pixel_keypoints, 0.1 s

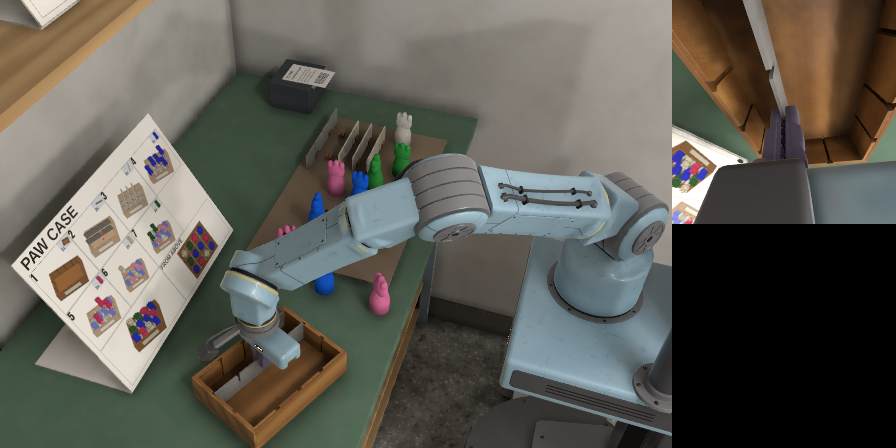R -127 224 1243, -2 73 69, 73 48 -49, 2. Base. Camera 1866, 1 -73 -68

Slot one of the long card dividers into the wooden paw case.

R420631503421695502428704504 B500500500
